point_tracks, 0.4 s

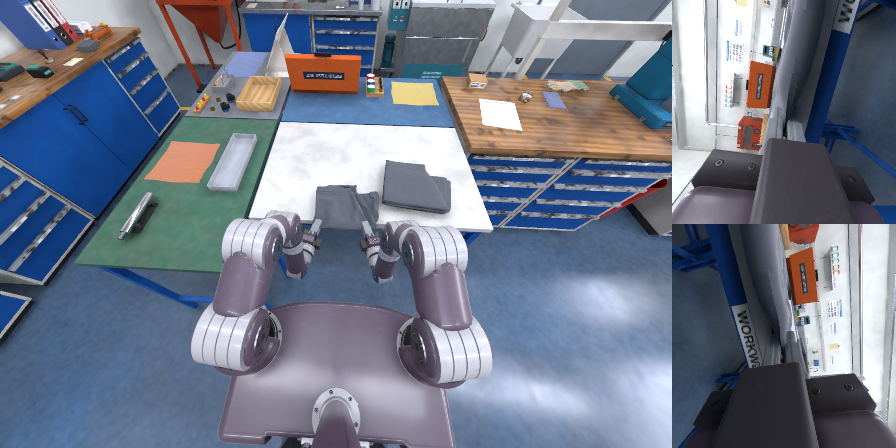R 122 5 943, -21 -78 59, 1 -60 -80, 9. L -75 -2 949, 31 -75 58, -1 61 79, 9. Base. Camera 1630, 0 -55 -84
0: (372.8, 248.4, 0.872)
1: (363.5, 226.3, 0.955)
2: (364.3, 222.2, 0.931)
10: (306.6, 245.5, 0.880)
11: (317.5, 224.6, 0.961)
12: (317.1, 220.4, 0.938)
base: (0.000, 0.000, 0.000)

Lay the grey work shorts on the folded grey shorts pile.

0: (373.8, 245.0, 0.850)
1: (364.2, 222.6, 0.931)
2: (364.9, 218.9, 0.912)
10: (305.7, 241.7, 0.857)
11: (316.9, 220.4, 0.937)
12: (316.6, 216.7, 0.918)
